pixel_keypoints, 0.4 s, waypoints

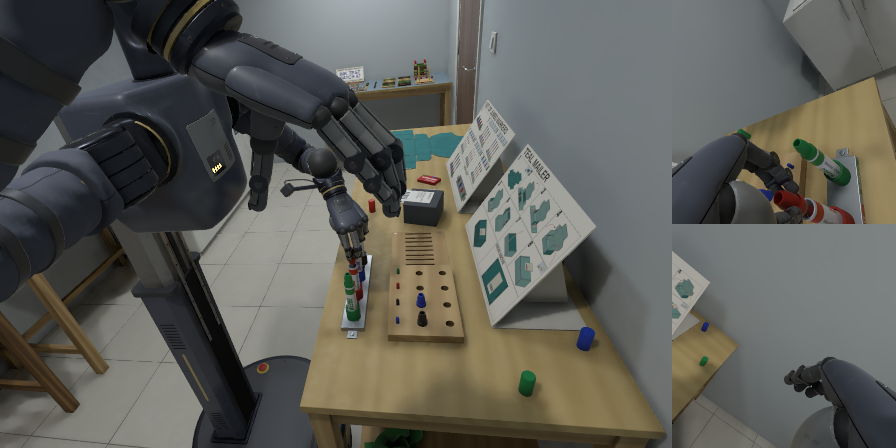R -13 -26 312, 13 85 52, 98 -5 -17, 96, tips 15 -12 123, 21 106 124, 4 106 125, -13 107 122, -28 104 102. L 33 67 853, 23 85 47, -35 -38 86, 11, tips 16 -34 124, 23 -59 125, 6 -61 126, -10 -43 56, -22 -41 51. Base. Camera 657, -13 -85 -52

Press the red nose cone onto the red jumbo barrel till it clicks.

L504477499512539495515545506t502487496i499506498m500509495r500500500l500500500 B500500500
